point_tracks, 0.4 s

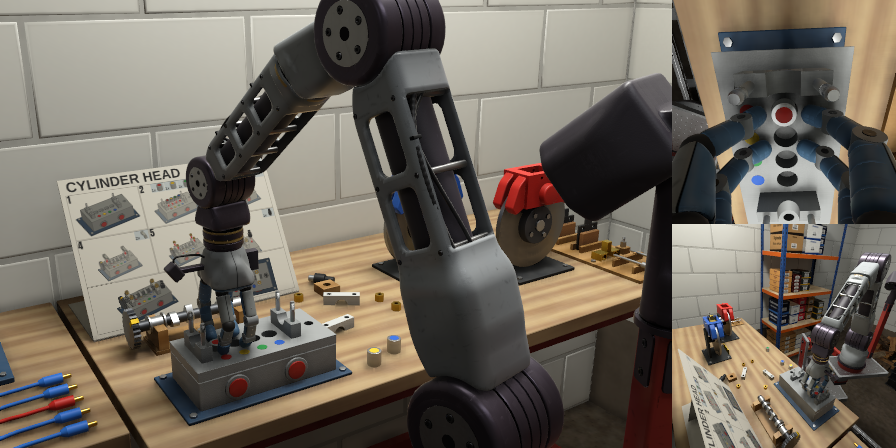R -167 174 1122, 0 95 30, -52 -26 82, 31, tips 18 -23 147, 18 24 147, -18 20 146, -18 -21 146. Base. Camera 591, -1 -95 -30
0: (223.7, 262.7, 1.086)
1: (233.8, 341.7, 1.101)
2: (220.8, 328.9, 1.143)
3: (0.018, -0.023, 0.147)
4: (0.018, 0.024, 0.147)
5: (-0.018, 0.020, 0.146)
6: (-0.018, -0.021, 0.146)
base: (0.000, 0.000, 0.000)

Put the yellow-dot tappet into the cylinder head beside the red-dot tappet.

0: (227.8, 237.7, 1.077)
1: (235.9, 318.4, 1.090)
2: (222.3, 305.8, 1.133)
3: (0.018, -0.024, 0.147)
4: (0.018, 0.025, 0.146)
5: (-0.018, 0.025, 0.146)
6: (-0.018, -0.025, 0.146)
